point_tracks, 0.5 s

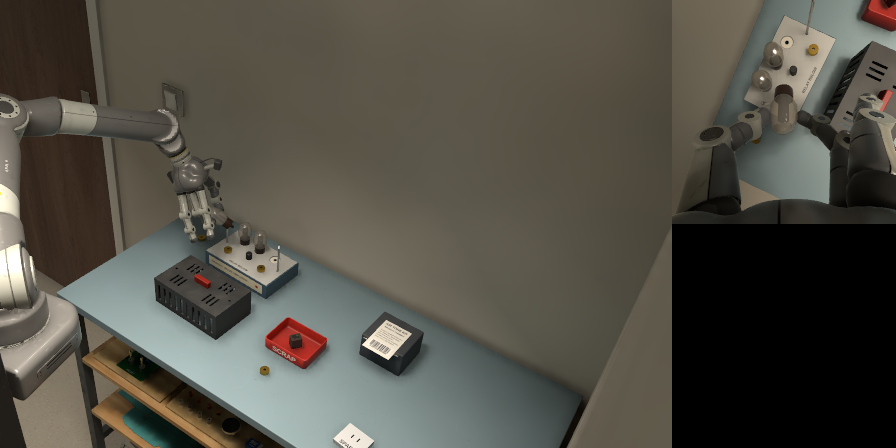R -337 -32 1873, 38 77 51, -22 62 -75, 33, tips 0 -30 175, 30 103 173, 0 26 177, -30 95 176. Base. Camera 1272, 9 -81 -58
0: (191.6, 176.6, 1.812)
1: (216.4, 205.7, 1.894)
2: (209.5, 217.3, 1.853)
3: (0.000, -0.030, 0.175)
4: (0.030, 0.103, 0.173)
5: (0.000, 0.026, 0.177)
6: (-0.030, 0.095, 0.176)
base: (0.000, 0.000, 0.000)

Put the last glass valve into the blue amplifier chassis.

0: (241.9, 177.2, 1.770)
1: (247.6, 207.1, 1.865)
2: (240.5, 215.2, 1.840)
3: (0.000, -0.002, 0.164)
4: (0.030, 0.107, 0.171)
5: (0.000, -0.014, 0.158)
6: (-0.030, 0.094, 0.177)
